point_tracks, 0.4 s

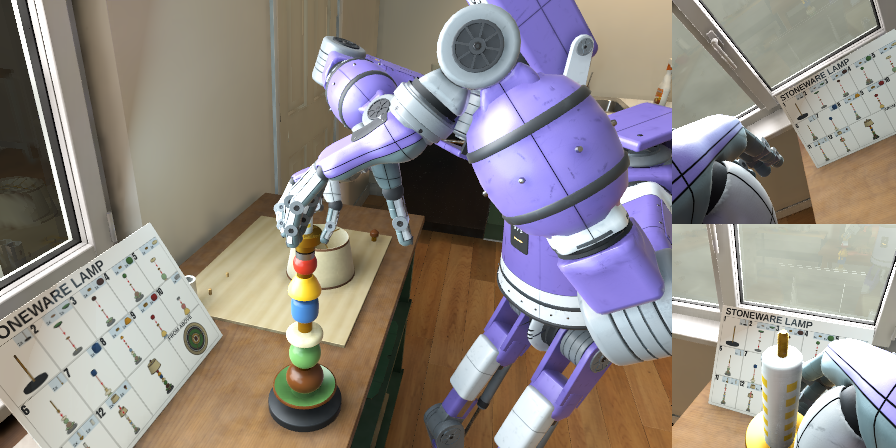R -49 13 779, -16 98 -6, -96 -14 24, 47, tips 14 15 124, 24 77 125, 6 78 125, -10 43 56. L 17 9 533, -3 90 44, 100 7 -7, 96, tips 15 12 123, 21 -106 124, 4 -106 125, -13 -107 122. Base. Camera 722, 3 -90 -44
0: (316.7, 158.2, 0.787)
1: (324.5, 234.4, 0.771)
2: (284.8, 228.3, 0.787)
3: (0.014, 0.015, 0.124)
4: (0.024, 0.077, 0.125)
5: (0.006, 0.078, 0.125)
6: (-0.010, 0.043, 0.056)
10: (356.0, 122.4, 0.480)
11: (403.6, 234.4, 0.529)
12: (297.9, 227.2, 0.536)
13: (0.015, 0.012, 0.123)
14: (0.021, -0.106, 0.124)
15: (0.004, -0.106, 0.125)
16: (-0.013, -0.107, 0.122)
base: (0.000, 0.000, 0.000)

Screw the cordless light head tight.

0: (328.8, 159.9, 0.777)
1: (317.7, 235.8, 0.764)
2: (292.2, 226.5, 0.791)
3: (0.016, 0.030, 0.122)
4: (0.023, 0.069, 0.124)
5: (0.006, 0.070, 0.123)
10: (355.8, 122.8, 0.480)
11: (403.4, 234.8, 0.529)
12: (297.8, 227.5, 0.536)
